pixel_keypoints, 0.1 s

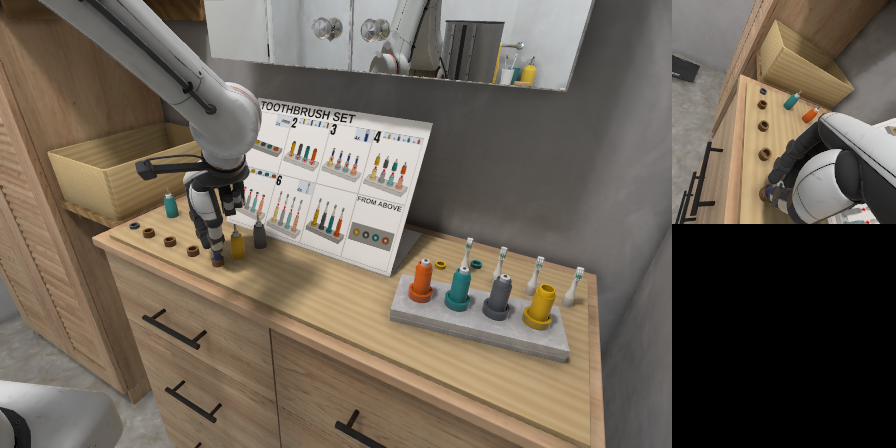R -234 31 726, 0 87 50, -51 -43 74, 2, tips 22 54 176, 34 75 178, 9 79 178, -14 58 86, -30 57 77. Camera 455, 2 -87 -49

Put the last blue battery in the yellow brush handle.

R368432496379521500377516494t501507498i499496499m500497499r500501497l500501498
